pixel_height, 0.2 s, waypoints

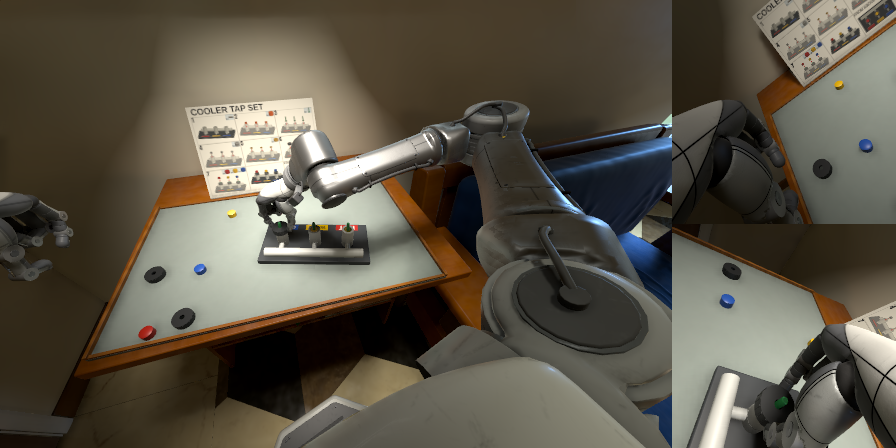R -147 417 419, 1 100 0, -95 1 31, 21, tips 14 25 134, 17 76 136, 7 47 72, -10 44 64. L -438 282 215, 0 100 0, 24 0 -97, 15, tips 16 -28 122, 18 -73 123, 7 -47 80, -11 -44 71. Base. Camera 507, 0 70 71, 100 0 0

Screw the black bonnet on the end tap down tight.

R278224091501550501485t501517496i502482496m500500497r500501498 L055255225500500500501t500500500i500500500m500500500r500500500 B500500500
